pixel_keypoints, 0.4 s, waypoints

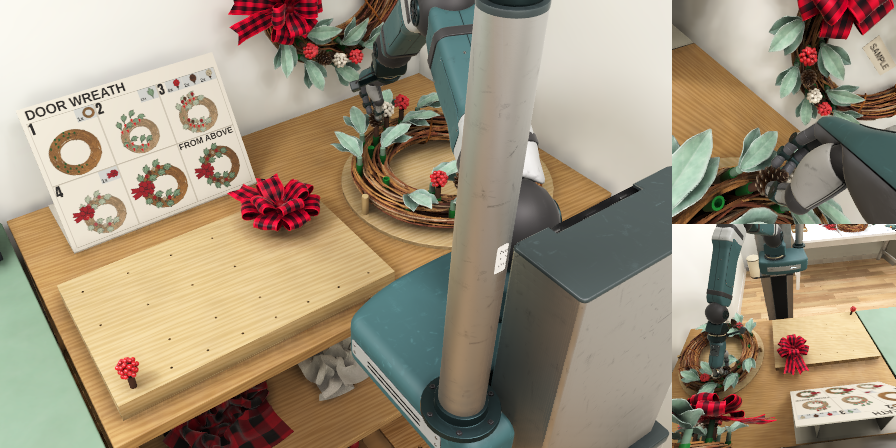R 87 -248 1604, 13 74 67, -31 -61 73, 17, tips 15 32 123, 24 63 125, 5 66 125. Base. Camera 940, -3 -77 -64

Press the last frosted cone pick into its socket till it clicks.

R533261501540335504537329497t504531487i497485494m500483493 B501500500
